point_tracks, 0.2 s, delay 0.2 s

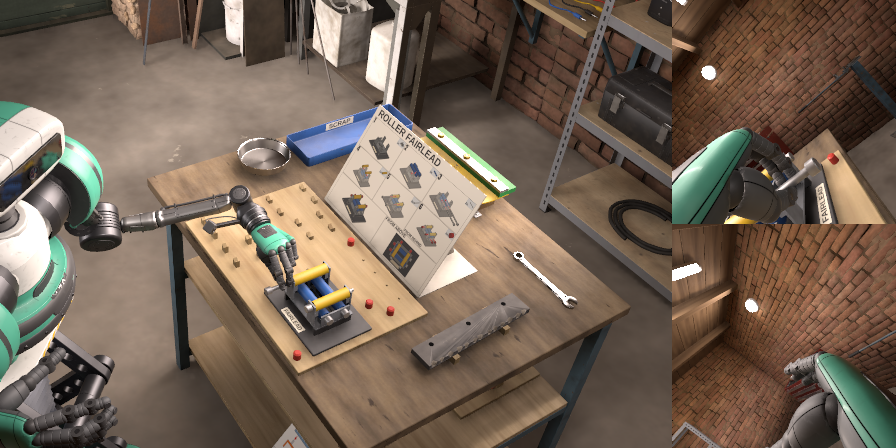R -321 196 1017, 73 -49 47, 67 44 -59, 96, tips 15 -12 123, 21 106 124, 4 106 125, -13 107 122, -28 104 102. L -120 132 1834, 33 93 17, -46 0 89, 5, tips 15 -37 124, 24 -57 125, 6 -57 125, -10 -42 56, -22 -42 51. Base. Camera 1417, 8 -75 -66
0: (-11.5, 439.4, 0.961)
1: (56.2, 355.1, 1.052)
2: (101.4, 406.8, 0.983)
3: (0.015, -0.012, 0.123)
4: (0.021, 0.106, 0.124)
5: (0.004, 0.106, 0.125)
6: (-0.013, 0.107, 0.122)
7: (-0.028, 0.104, 0.102)
10: (263.4, 232.3, 1.813)
11: (279.6, 281.2, 1.845)
12: (284.1, 282.0, 1.823)
13: (0.015, -0.037, 0.124)
14: (0.024, -0.057, 0.125)
15: (0.006, -0.057, 0.125)
16: (-0.010, -0.042, 0.056)
17: (-0.022, -0.042, 0.051)
base: (0.000, 0.000, 0.000)

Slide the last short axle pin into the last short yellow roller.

0: (-11.8, 439.4, 0.961)
1: (55.9, 355.1, 1.052)
2: (101.2, 406.8, 0.983)
10: (263.3, 232.2, 1.813)
11: (279.0, 281.0, 1.847)
12: (284.5, 281.9, 1.820)
13: (0.015, -0.034, 0.124)
14: (0.024, -0.060, 0.125)
15: (0.006, -0.060, 0.125)
16: (-0.010, -0.043, 0.056)
